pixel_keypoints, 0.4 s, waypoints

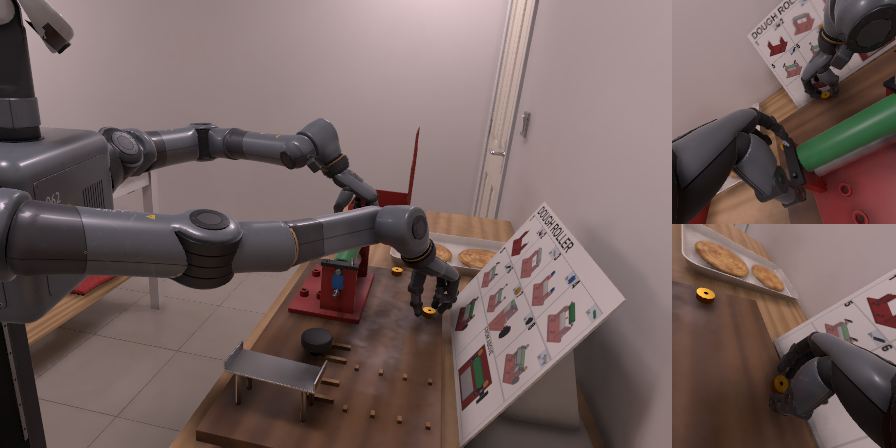R 189 168 957, -6 94 34, 87 -12 48, 33, tips 17 22 123, 26 72 124, 6 71 124, -13 40 67. L 48 10 1070, -7 94 33, -99 -10 6, 48, tips 17 -2 123, 27 -88 125, 6 -45 65, -13 -42 58. Camera 509, 7 -94 -33

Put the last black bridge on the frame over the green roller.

R599545501583628504599622498t500505500i500493500m500492500r500500500 L529413506515491506549489500t500508500i501491500m500501504r500501503
